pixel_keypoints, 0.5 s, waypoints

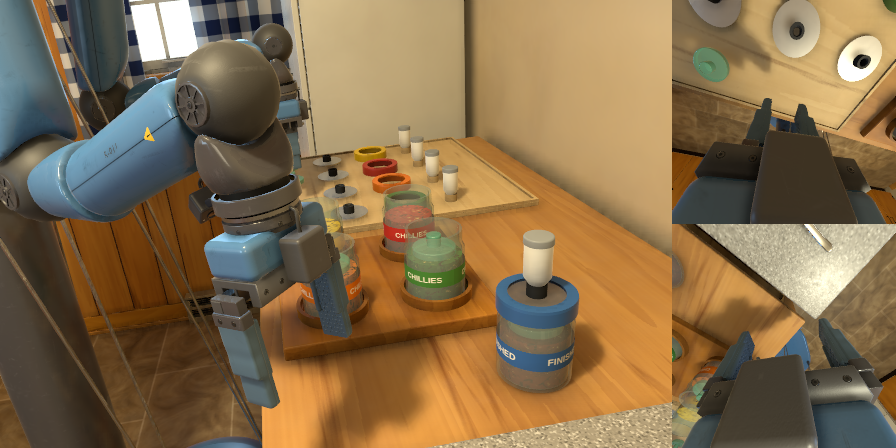R -30 111 475, 22 93 31, -57 38 -73, 94. L -90 -127 1109, 12 92 38, 30 33 -90, 35. Base. Camera 410, -10 -91 -39

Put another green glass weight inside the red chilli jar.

R429498500 L443321615458404615443397608 B500500500
